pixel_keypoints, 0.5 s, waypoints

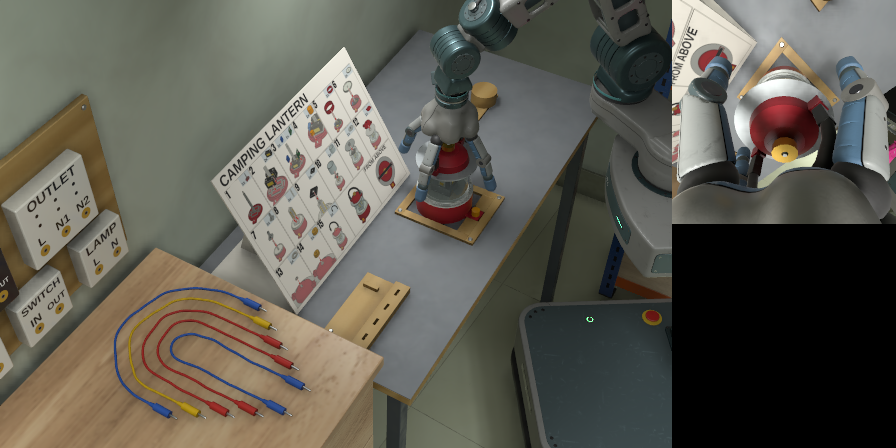R 209 -113 1830, 3 68 73, 82 40 -41, 160, tips 0 -93 157, 94 0 157, 0 94 158, -94 0 157. Base. Camera 1370, -3 -68 -73

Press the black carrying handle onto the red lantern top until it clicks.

R612347506568392506651445506t500500500i500500500m500500500r500500500 B500500500
